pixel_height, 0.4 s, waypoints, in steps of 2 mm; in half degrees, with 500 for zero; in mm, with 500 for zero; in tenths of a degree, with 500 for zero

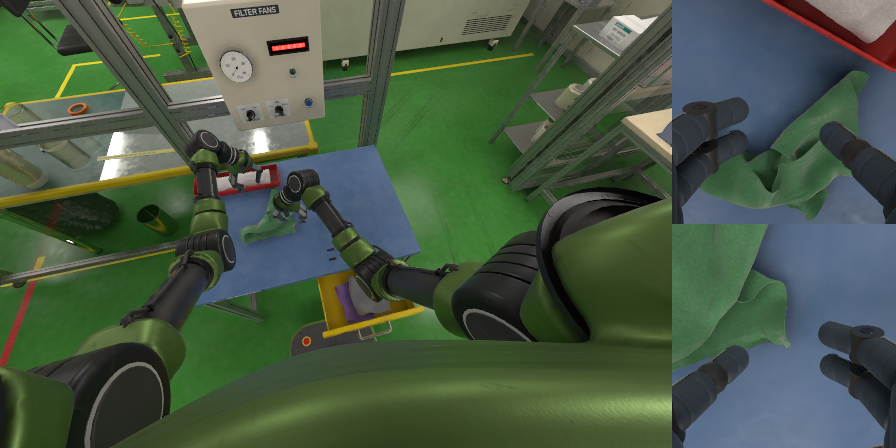R -166 775 427, 0 100 0, 100 0 7, 45, tips 0 -32 146, 12 30 147, -12 30 147. L -335 722 558, 0 100 0, 83 0 55, 45, tips 0 32 146, 12 -30 147, -12 -30 146. Base. Camera 1654, 0 89 47, 100 0 0

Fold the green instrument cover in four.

R289220438500497500501t500500500i500500500m500500500 L250182466500499500501t500500500i500500500m500500500 B500500500
